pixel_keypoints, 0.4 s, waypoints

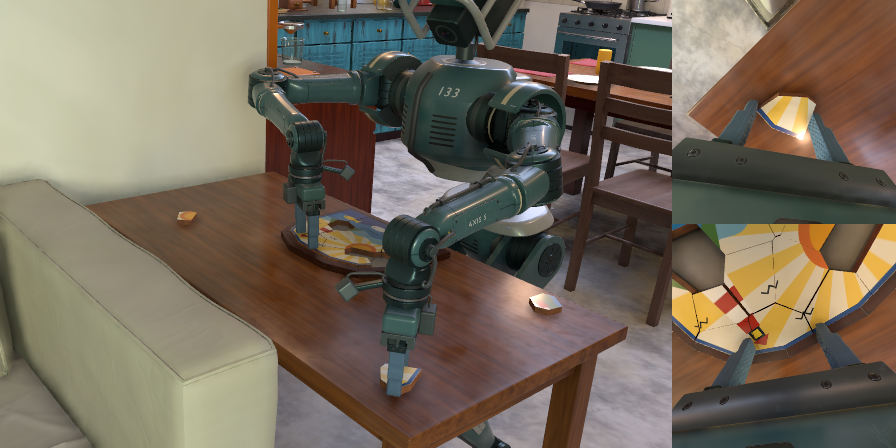R -60 22 1544, 0 93 37, 32 35 -88, 78. L 90 217 1089, -5 93 36, 21 -34 91, 65. Base. Camera 605, 5 -93 -35

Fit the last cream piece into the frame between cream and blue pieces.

R462416498457487498470512498 L568573507564663505557704510 B501500500
